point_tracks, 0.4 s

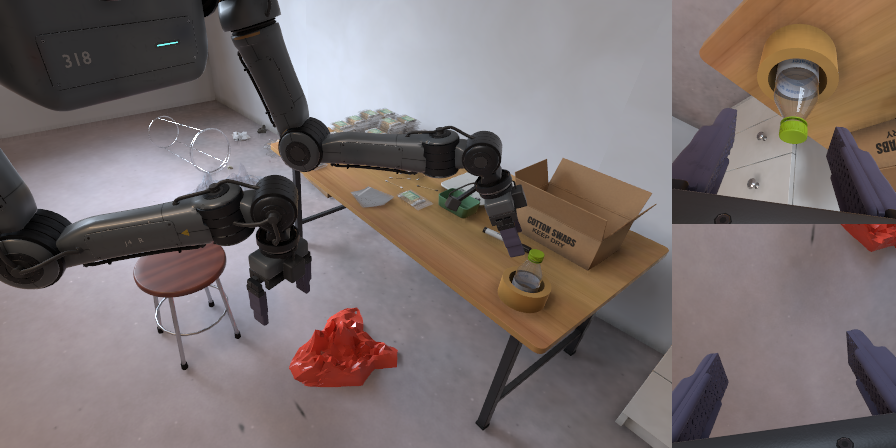R -97 139 754, -2 82 57, 65 -43 63, 94. L 376 31 869, 47 80 39, 28 -55 79, 72. Base. Camera 1155, 2 -82 -57
0: (277.7, 247.3, 0.685)
1: (258.0, 316.8, 0.718)
2: (303.6, 282.7, 0.790)
10: (495.7, 190.7, 0.823)
11: (512.4, 225.8, 0.905)
12: (515.0, 251.0, 0.833)
base: (0.000, 0.000, 0.000)

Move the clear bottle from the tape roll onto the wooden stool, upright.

0: (277.9, 247.3, 0.685)
1: (258.2, 316.8, 0.718)
2: (303.8, 282.7, 0.790)
10: (501.2, 200.1, 0.838)
11: (517.3, 234.1, 0.919)
12: (520.1, 258.7, 0.849)
